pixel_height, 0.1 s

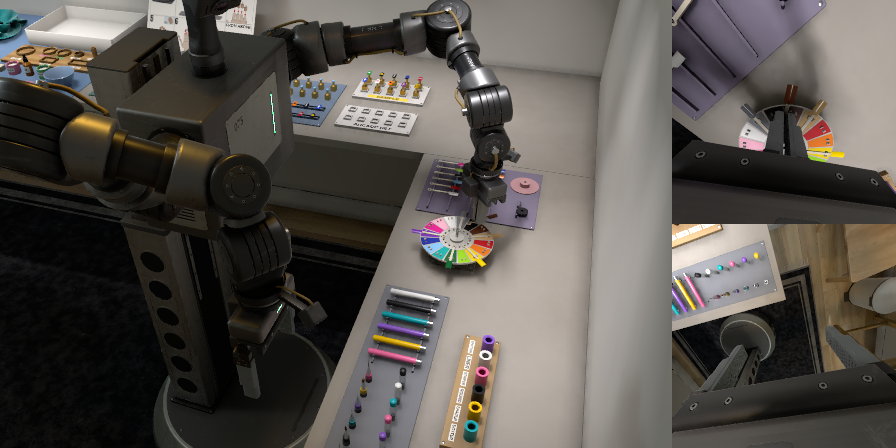R -119 739 611, 0 100 0, -34 0 -94, 110. L 295 954 1182, 0 100 0, 37 0 -93, 4. Base. Camera 1023, -2 63 77, 100 3 0

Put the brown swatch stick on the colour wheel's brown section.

R269355284 L477223062500490500498 B500500500
